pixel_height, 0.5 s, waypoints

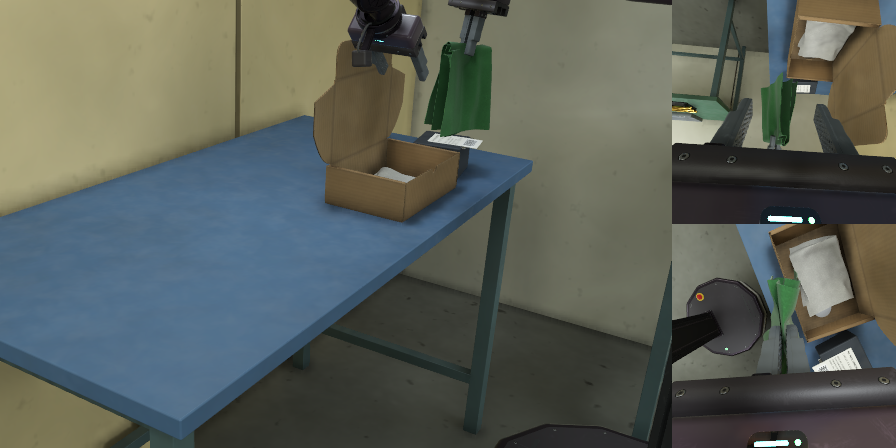R 269 243 1576, -18 97 -17, -69 0 72, 5. L 124 246 1337, 36 70 62, -87 0 50, 64. Base. Camera 560, 2 37 93, 100 -5 0

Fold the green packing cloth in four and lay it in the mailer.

R465048317500500500495 L400069314500500500500 B500500500
